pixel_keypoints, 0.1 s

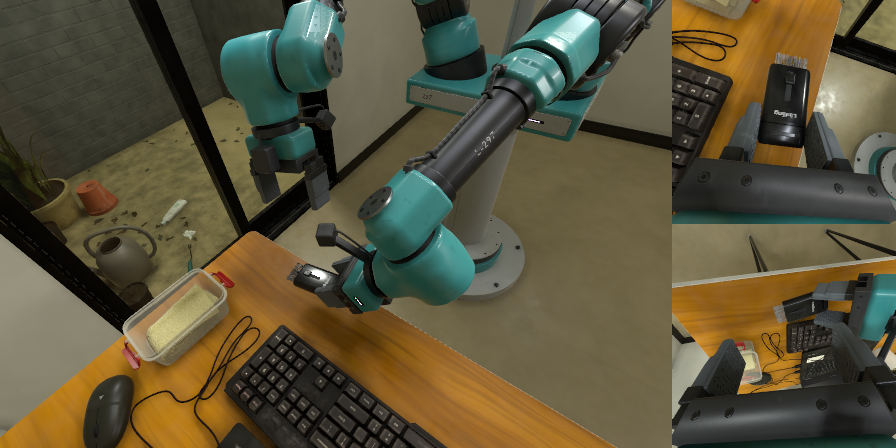R -68 -46 536, 18 86 48, 83 13 -54, 94. L -1 98 548, -62 26 74, 46 -64 62, 48. Camera 526, -10 -69 -71

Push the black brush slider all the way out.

R438330502 L548588542505582529490622545
